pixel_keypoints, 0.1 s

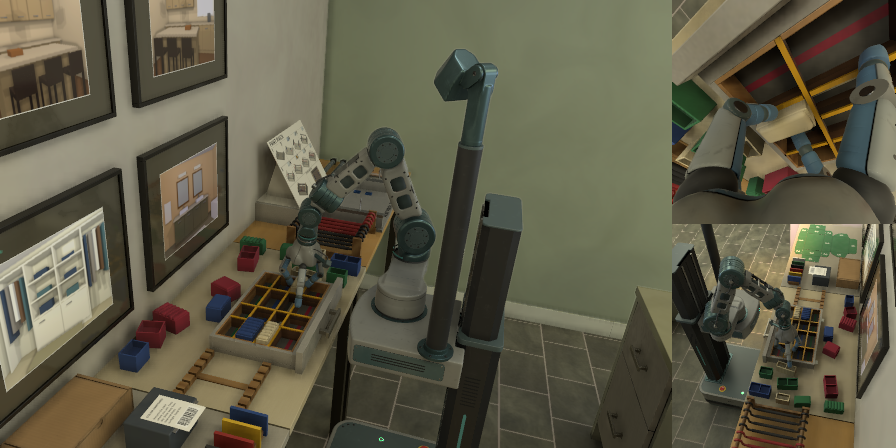R -113 182 1775, -15 82 54, -99 -13 -8, 34, tips 0 -24 158, 115 0 145, 0 29 158, -115 0 145. Base. Camera 1749, 7 -91 -41

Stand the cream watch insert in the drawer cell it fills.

R468537499474585499452580499t500488500i502500498m500510500r498500498 B500500500
